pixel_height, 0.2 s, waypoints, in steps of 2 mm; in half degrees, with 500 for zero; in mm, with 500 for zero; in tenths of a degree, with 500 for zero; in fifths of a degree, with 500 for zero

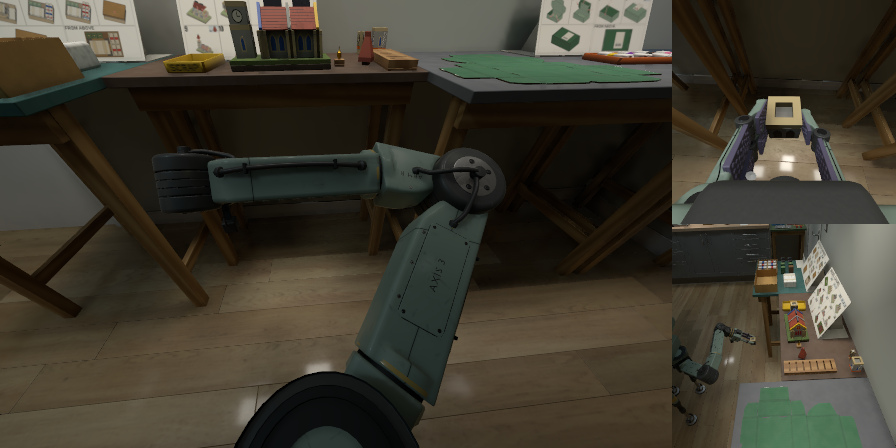R -216 294 446, -12 56 82, 99 0 15, 39. Base. Head -5 43. Camera 946, 0 68 73, 100 0 0

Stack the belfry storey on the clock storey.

R243182330503500500490 B500500500 E500500
